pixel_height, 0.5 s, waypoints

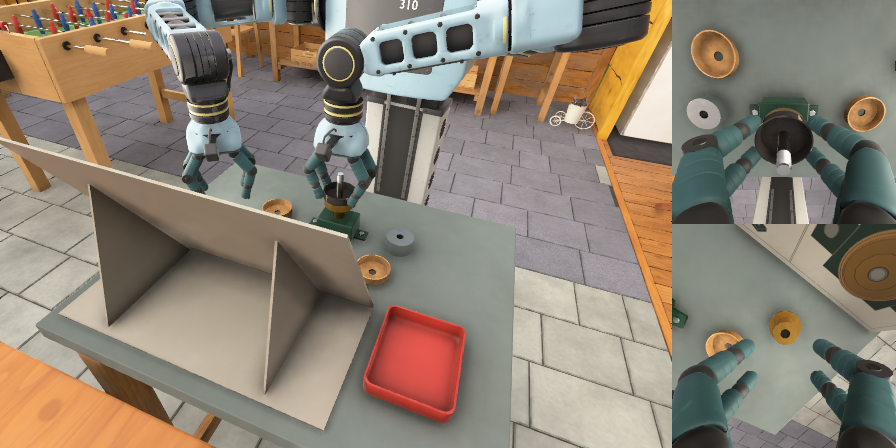R -189 375 560, 0 100 0, -97 0 -23, 56, tips 19 -36 132, 19 36 131, -19 36 131, -19 -36 131. L 18 366 549, 0 100 0, -93 0 36, 44, tips 19 30 131, 19 -30 131, -19 -31 131, -19 30 131. Base. Camera 458, 2 63 78, 100 -3 0

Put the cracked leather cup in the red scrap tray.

R223187082500500500501t500500500i500500500m500499500r500500500 L339179111500500500480t499480495i500528490m500530490r500471490
